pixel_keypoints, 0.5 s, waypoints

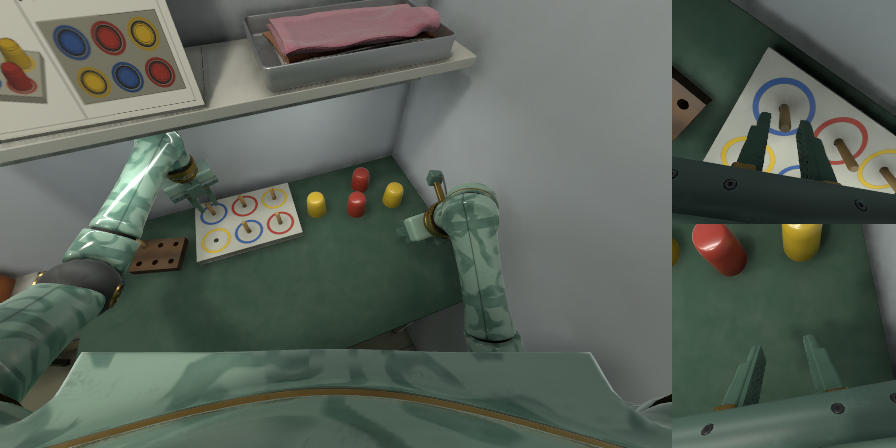R 180 13 587, -15 15 98, 94 -30 19, 40. L -351 -54 661, -1 52 85, 78 -53 34, 28. Base. Head 0 58. Camera 605, 0 -53 -85

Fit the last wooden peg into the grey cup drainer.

R600494500 L316429443354470452337484450 B500500500
